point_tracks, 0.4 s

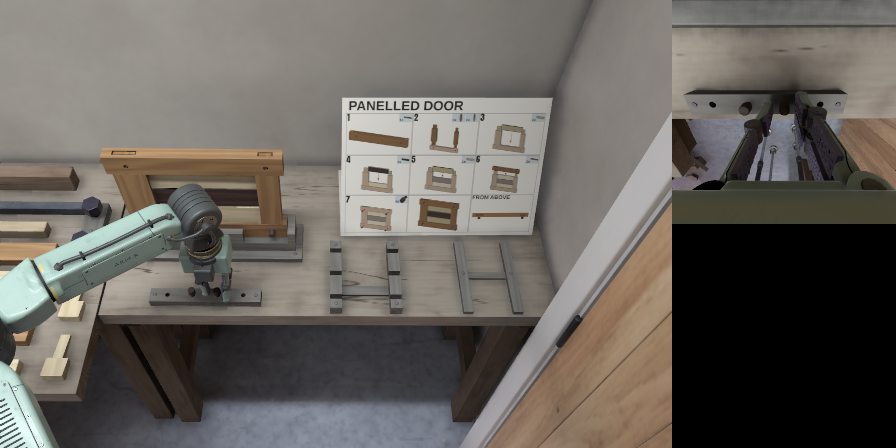R -235 124 1180, -2 59 81, 100 1 2, 28. Base. Camera 1078, 2 -59 -81
0: (205.5, 252.9, 1.083)
1: (202.5, 286.5, 1.179)
2: (227.1, 286.8, 1.180)
base: (0.000, 0.000, 0.000)

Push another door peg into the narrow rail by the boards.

0: (205.6, 253.4, 1.085)
1: (209.7, 287.2, 1.181)
2: (220.1, 287.3, 1.182)
